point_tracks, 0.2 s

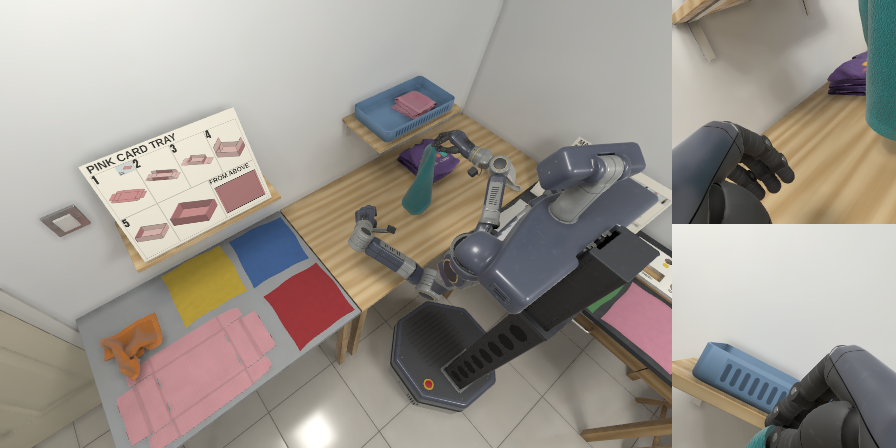R 370 -291 1255, -63 -3 78, -35 -88 -32, 0, tips 14 39 126, 21 50 126, 4 50 126, -13 47 122, -28 49 109. L 152 -13 1345, 30 24 92, 6 96 -26, 36, tips 15 -21 124, 21 -73 125, 4 -72 125, -13 -73 122, -28 -75 109. Base. Camera 1225, 2 -58 -81
0: (464.9, 139.5, 1.162)
1: (435.6, 147.2, 1.258)
2: (434.2, 142.0, 1.252)
3: (0.014, 0.039, 0.126)
4: (0.021, 0.050, 0.126)
5: (0.004, 0.050, 0.126)
6: (-0.013, 0.047, 0.122)
7: (-0.028, 0.049, 0.109)
10: (366.7, 211.7, 1.234)
11: (373.8, 226.6, 1.337)
12: (372.5, 213.0, 1.352)
13: (0.015, -0.021, 0.124)
14: (0.021, -0.073, 0.125)
15: (0.004, -0.072, 0.125)
16: (-0.013, -0.073, 0.122)
17: (-0.028, -0.075, 0.109)
base: (0.000, 0.000, 0.000)

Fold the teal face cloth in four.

0: (464.9, 139.5, 1.162)
1: (435.6, 147.1, 1.258)
2: (434.2, 142.0, 1.252)
3: (0.017, 0.062, 0.117)
4: (0.020, 0.038, 0.121)
5: (0.005, 0.044, 0.123)
10: (366.7, 211.7, 1.234)
11: (373.8, 226.7, 1.337)
12: (372.5, 213.0, 1.352)
14: (0.021, -0.072, 0.125)
16: (-0.013, -0.072, 0.122)
17: (-0.027, -0.075, 0.109)
base: (0.000, 0.000, 0.001)
